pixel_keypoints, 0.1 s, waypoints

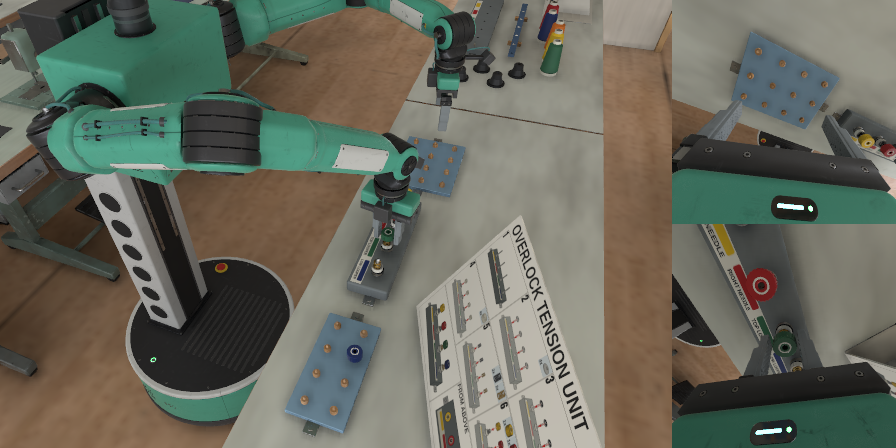R 112 23 1070, 3 72 70, 87 32 -36, 35. L 264 -279 1245, 1 71 70, -10 70 -71, 110. Base. Camera 848, -2 -71 -70

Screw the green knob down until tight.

R553451500538511496563518503 L610266500605354500602313500 B500500500
